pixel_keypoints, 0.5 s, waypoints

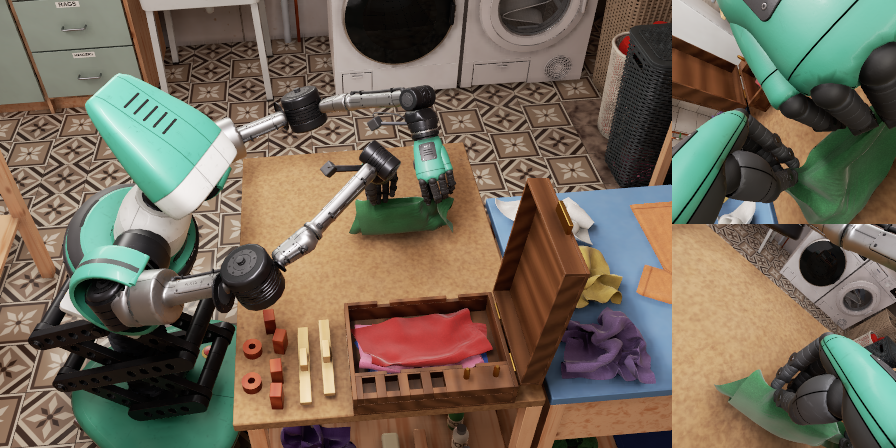R 82 -53 1575, 8 72 69, -3 -69 72, 0, tips 14 46 123, 22 56 125, 3 47 124, -12 47 122, -28 49 110. L 211 -58 1575, 24 69 68, -4 -69 72, 0, tips 16 -40 125, 23 -52 126, 3 -48 125, -12 -47 122, -28 -49 110. Base. Camera 1171, -4 -72 -70

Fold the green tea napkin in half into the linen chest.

R533432502537497501535488501t503511495i499491496m501497499r500501500 L588429502594484502595494502t501481492i497512495m501505497l500500500 B500500500
